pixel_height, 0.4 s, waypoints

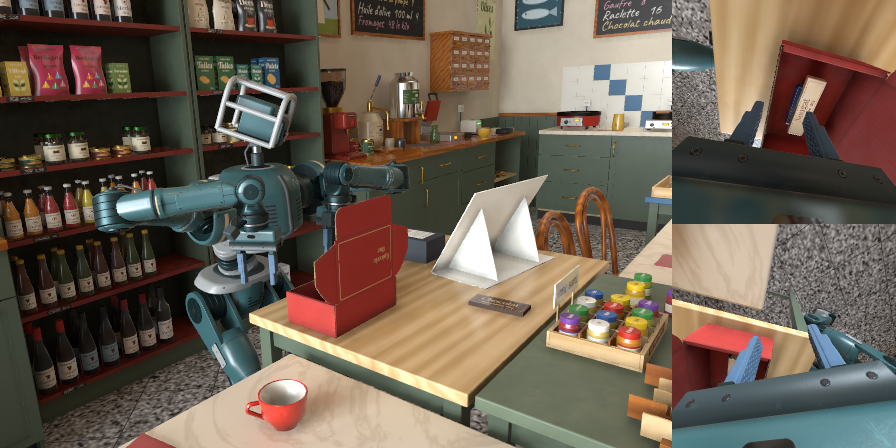R -194 409 1136, 1 100 0, -98 1 22, 60. L -14 408 1303, -5 100 -8, 76 -1 -65, 52. Base. Camera 544, -1 24 97, 100 4 0

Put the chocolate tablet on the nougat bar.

R258277135 L364246136484466509512 B500500500
